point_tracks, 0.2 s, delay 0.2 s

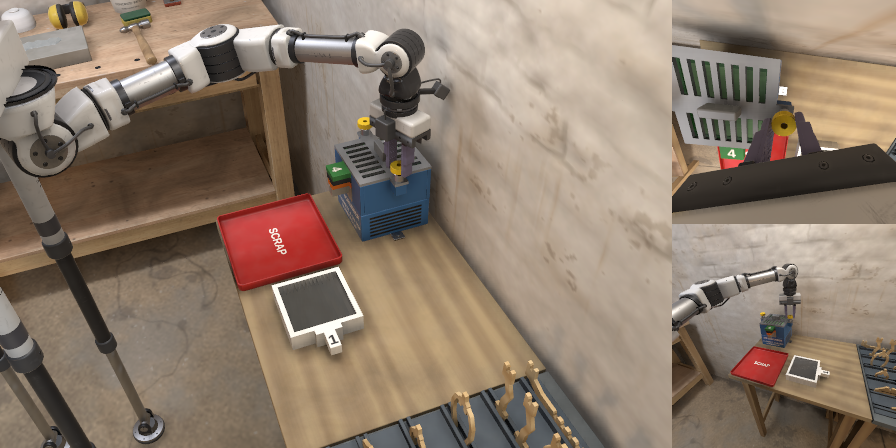R 118 -111 1171, 5 76 65, 63 47 -61, 31. Base. Camera 865, -6 -76 -65
0: (398.7, 107.9, 1.094)
1: (388.7, 158.6, 1.187)
2: (407.4, 169.9, 1.156)
base: (0.000, 0.000, 0.000)

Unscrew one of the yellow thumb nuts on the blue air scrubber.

0: (398.9, 108.1, 1.094)
1: (386.7, 164.9, 1.172)
2: (409.2, 163.6, 1.171)
